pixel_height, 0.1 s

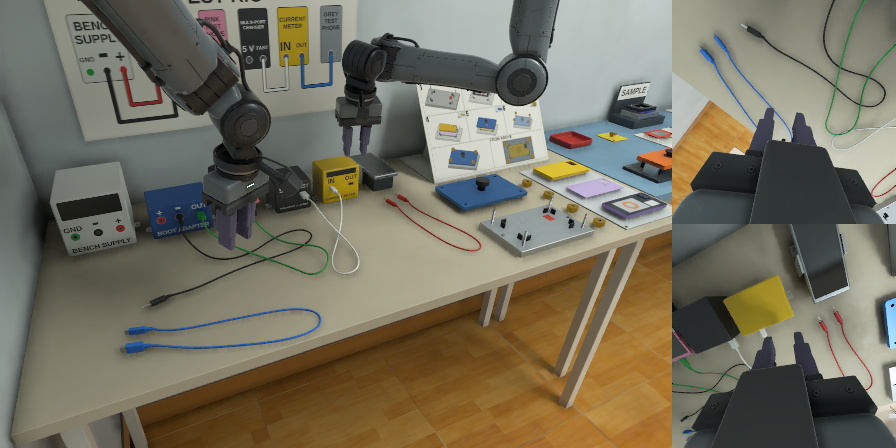R 49 396 993, -4 99 17, 98 0 22, 29. L -160 396 614, -15 98 9, 54 0 84, 29. Base. Camera 543, 1 52 85, 100 -1 0

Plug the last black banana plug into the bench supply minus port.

R354148147 L233234146499498503500 B500500500
